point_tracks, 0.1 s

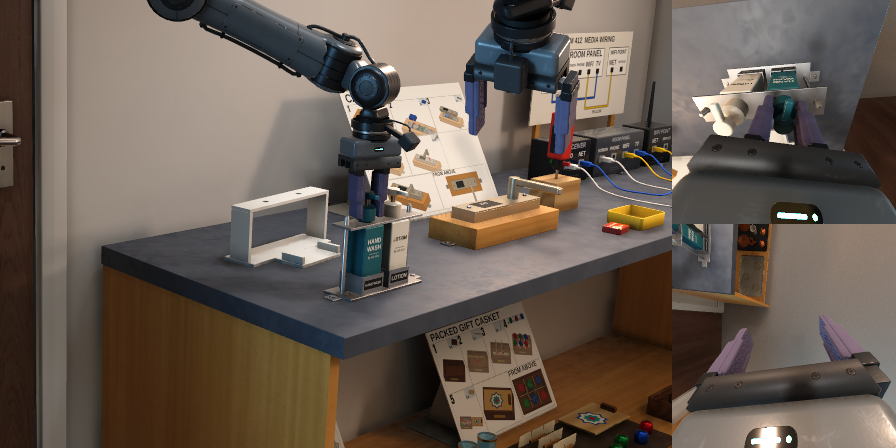R 213 -109 1301, 7 78 63, 89 24 -40, 94. L 51 -24 1876, -6 97 25, -85 9 -52, 31. Camera 580, 6 -97 -25
0: (521.6, 38.0, 1.226)
1: (472.3, 119.1, 1.323)
2: (565.9, 139.0, 1.278)
10: (370.3, 137.9, 1.845)
11: (352.8, 209.7, 1.862)
12: (378.3, 207.2, 1.889)

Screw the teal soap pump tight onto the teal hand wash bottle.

0: (521.6, 37.9, 1.226)
1: (472.4, 119.0, 1.323)
2: (565.9, 138.9, 1.278)
10: (370.0, 138.4, 1.846)
11: (359.6, 208.9, 1.874)
12: (371.6, 209.1, 1.878)
